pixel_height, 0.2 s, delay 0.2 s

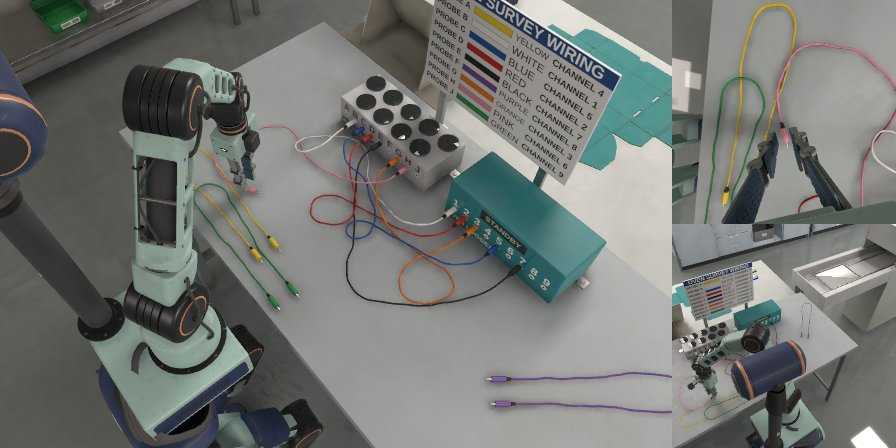R -231 1085 840, 0 100 0, 40 0 91, 23. Base. Camera 1134, -2 84 55, 100 2 0

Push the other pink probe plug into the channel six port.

R246184022500501500499 B500500500
